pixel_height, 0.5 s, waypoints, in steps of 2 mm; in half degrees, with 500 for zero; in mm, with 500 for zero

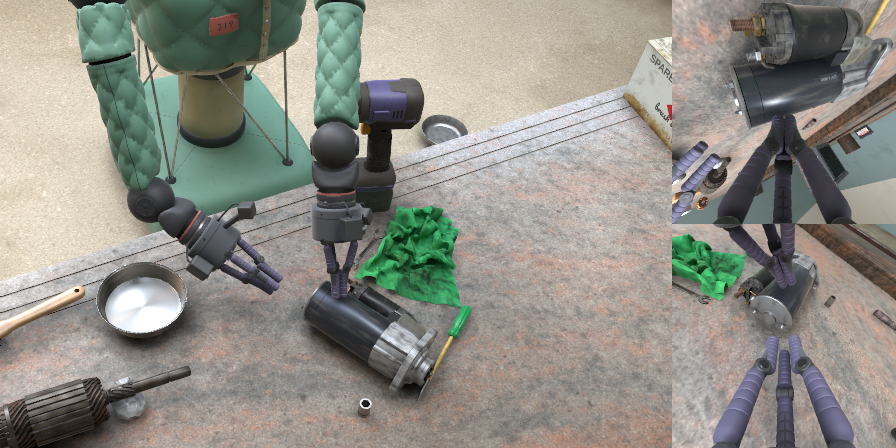R 12 1120 859, 85 43 -30, 10 -69 -72, 15. L 123 1101 838, 11 80 -59, 99 -17 -4, 2. Camera 1648, 8 74 67, 99 -11 0

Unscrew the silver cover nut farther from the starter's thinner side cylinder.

R287293249520531463500 L337290272500499500498
